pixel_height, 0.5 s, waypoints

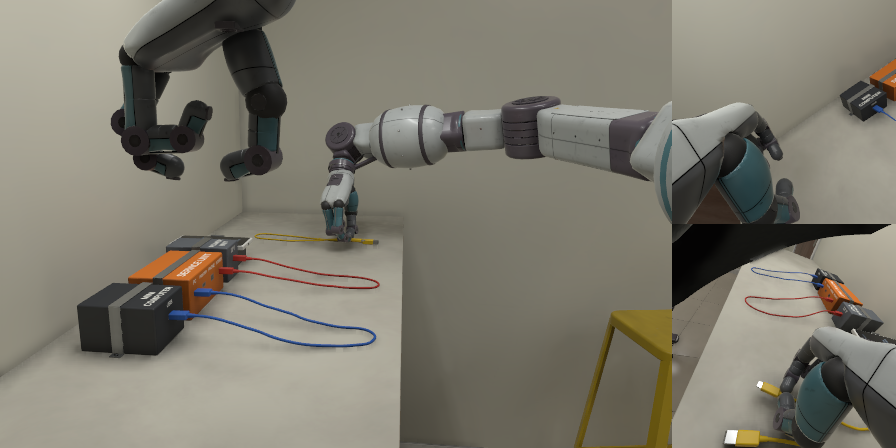R 26 321 1249, 17 98 -7, -47 2 -88, 0, tips 25 46 133, 28 65 135, 9 54 82. L -106 63 433, 0 100 0, 99 0 -17, 16, tips 24 -32 133, 25 -84 135, 9 -54 93. Base. Camera 337, 0 22 98, 100 0 0

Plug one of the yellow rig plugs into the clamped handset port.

R337228056499561501500t500507497i501493496m500501497 L201180274500500500501t500501500i500500500m500500500 B500500500
